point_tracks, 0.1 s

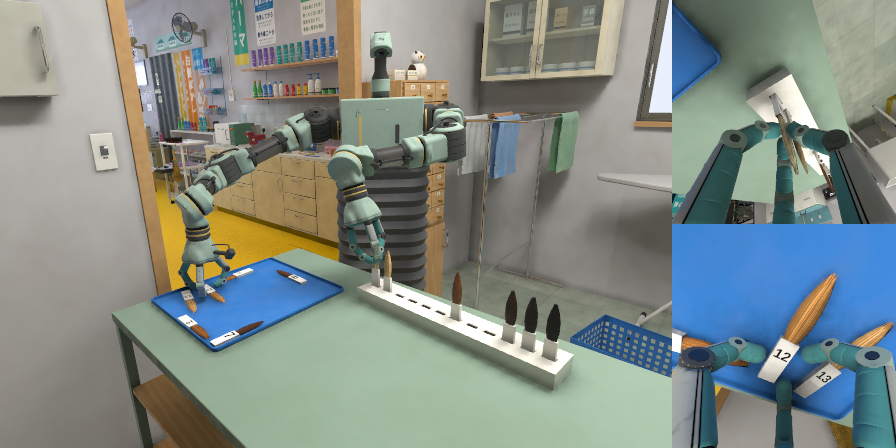R -346 178 1094, 3 96 29, -76 21 -62, 44, tips 0 -30 133, 25 15 132, -26 15 133. L 95 82 1009, 29 95 6, 73 -26 63, 7, tips 0 12 147, 10 -6 146, -10 -5 145. Base. Camera 487, -3 -96 -29
0: (199.0, 247.6, 1.059)
1: (215.8, 286.3, 1.114)
2: (192.9, 293.7, 1.074)
3: (0.000, -0.030, 0.133)
4: (0.025, 0.015, 0.132)
5: (-0.026, 0.015, 0.133)
10: (359.4, 209.8, 1.002)
11: (377.3, 254.9, 1.017)
12: (369.9, 258.4, 1.000)
13: (0.000, 0.012, 0.147)
14: (0.010, -0.006, 0.146)
15: (-0.010, -0.005, 0.145)
base: (0.000, 0.000, 0.000)

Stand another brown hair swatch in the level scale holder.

0: (199.2, 248.9, 1.058)
1: (216.0, 287.3, 1.114)
2: (193.2, 294.9, 1.075)
4: (0.026, 0.015, 0.133)
5: (-0.026, 0.016, 0.133)
10: (359.4, 212.6, 1.004)
11: (376.3, 258.1, 1.017)
12: (370.8, 260.7, 1.005)
13: (0.000, 0.002, 0.142)
14: (0.006, 0.002, 0.142)
15: (-0.007, 0.000, 0.143)
